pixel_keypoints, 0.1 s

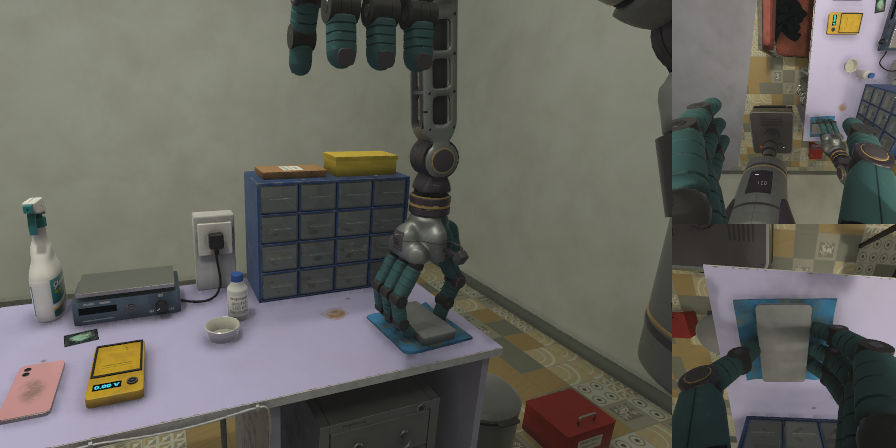R 186 200 996, -3 96 29, -90 10 -42, 80, tips 0 -55 232, 37 53 234, 0 53 235, -37 53 234. L -4 -191 488, -3 96 28, -37 -27 89, 202, tips 0 120 232, 37 -117 234, 0 -117 234, -37 -117 234. Camera 1257, 3 -96 -29

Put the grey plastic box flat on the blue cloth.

R587558500597628497566638503t500506499i500497500m500496500r500497500 L499098500466247500541224500
